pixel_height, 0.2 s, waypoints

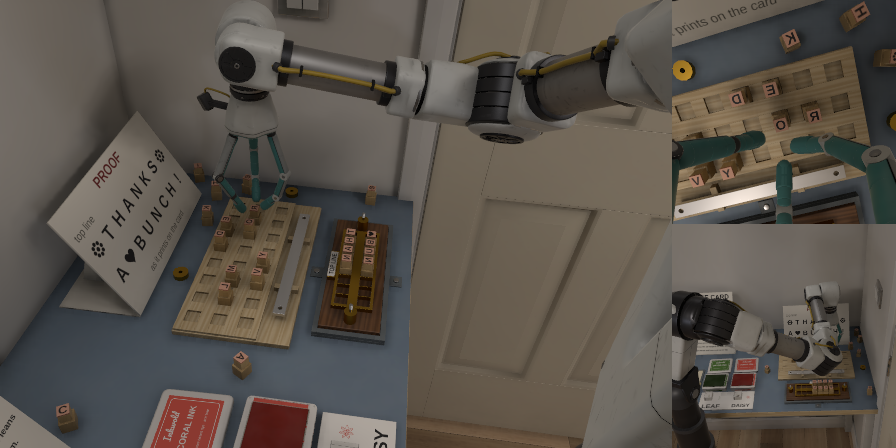R -109 597 769, 0 100 0, 79 0 61, 23, tips 0 -27 199, 12 7 199, -12 7 199. Base. Camera 691, 3 64 77, 100 -5 0

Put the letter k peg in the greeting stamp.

R236192095501554500501t500500500i500500500m500500500 B500500500
